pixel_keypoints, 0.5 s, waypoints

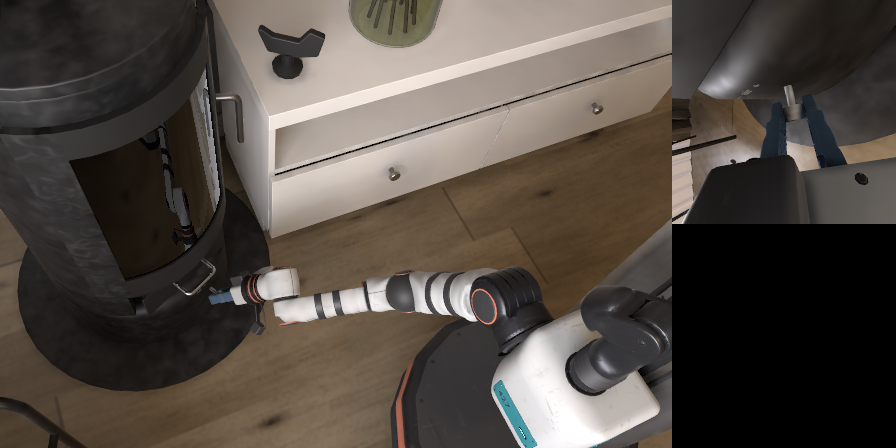R -282 174 1474, -80 22 55, 48 -31 82, 23. Camera 1530, 10 -49 -87

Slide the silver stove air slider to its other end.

R410606492370622500376617487
